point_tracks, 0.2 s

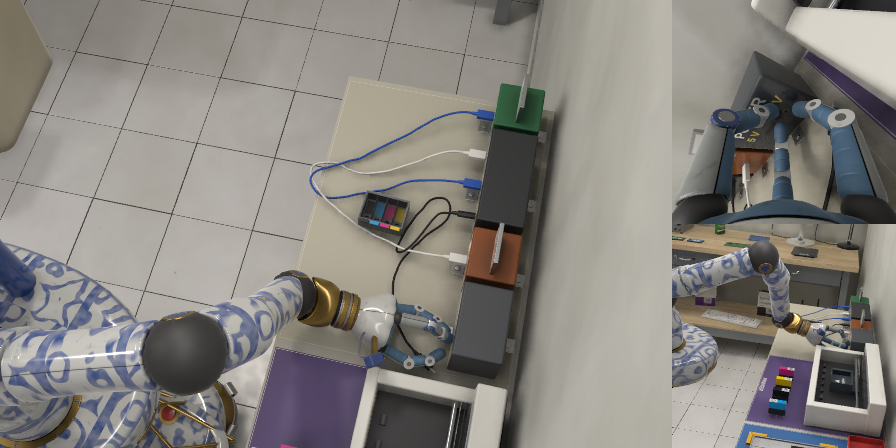R 168 185 1294, 94 30 17, -27 36 89, 20, tips 0 -16 144, 17 10 146, -18 6 146. Base. Camera 1303, -4 -43 -90
0: (370.2, 317.8, 1.274)
1: (445.5, 336.2, 1.276)
2: (435.7, 342.2, 1.312)
3: (0.000, -0.016, 0.144)
4: (0.017, 0.010, 0.146)
5: (-0.018, 0.006, 0.146)
base: (0.000, 0.000, 0.000)

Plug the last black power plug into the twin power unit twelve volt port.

0: (368.8, 316.6, 1.275)
1: (445.0, 334.4, 1.274)
2: (433.4, 341.4, 1.316)
3: (0.000, -0.023, 0.147)
4: (0.018, 0.011, 0.146)
5: (-0.019, 0.010, 0.146)
